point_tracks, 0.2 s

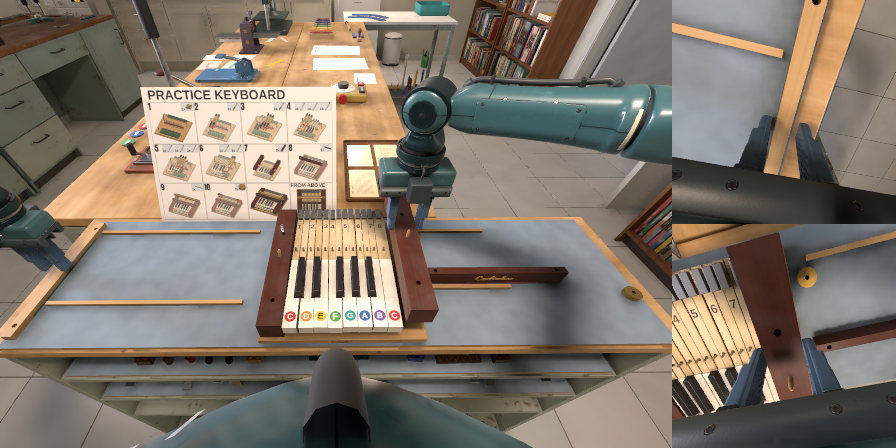R 126 -4 521, 1 73 68, 100 -1 0, 40. L -549 77 555, 0 72 70, -100 0 0, 27. Base. Head 0 45. Camera 488, 0 -71 -70
0: (416.4, 163.2, 0.439)
1: (387.6, 220.7, 0.521)
2: (420.2, 220.5, 0.521)
10: (2.3, 217.8, 0.471)
11: (40.3, 262.8, 0.555)
12: (64.7, 262.8, 0.555)
base: (0.000, 0.000, 0.000)
head: (0.001, 0.780)

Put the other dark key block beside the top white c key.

0: (413.6, 171.5, 0.451)
1: (388.5, 226.8, 0.532)
2: (415.3, 226.6, 0.532)
head: (0.002, 0.780)
